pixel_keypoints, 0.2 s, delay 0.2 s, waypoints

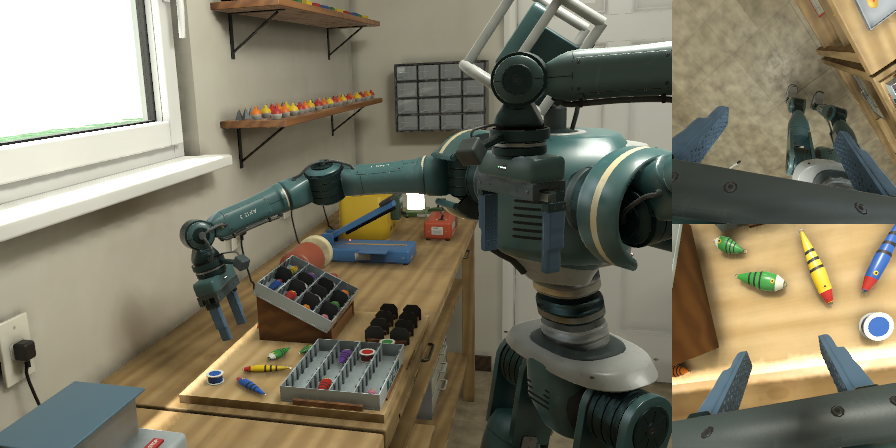R -215 215 1437, 32 93 19, -23 27 -93, 71. L 225 33 847, 5 97 22, -39 -18 90, 110. Base. Camera 603, -5 -97 -22

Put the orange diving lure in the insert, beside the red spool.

R374558554401620552386645555 L681395500 B500500500
